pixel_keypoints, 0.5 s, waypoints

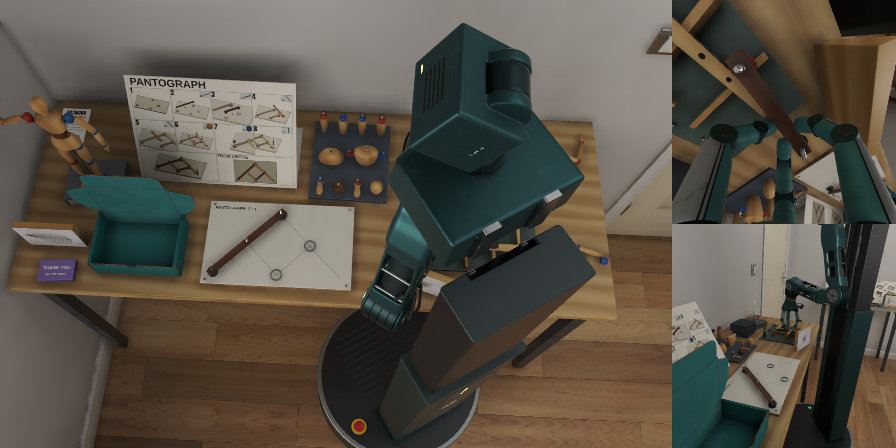R 262 40 1553, -22 45 86, -93 18 -33, 21, tips 0 -18 151, 19 11 152, -14 8 151. Base. Camera 2328, 0 -40 -92

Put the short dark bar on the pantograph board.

R575450512547476505540470507t500502499i494496497m503498499 B500500500
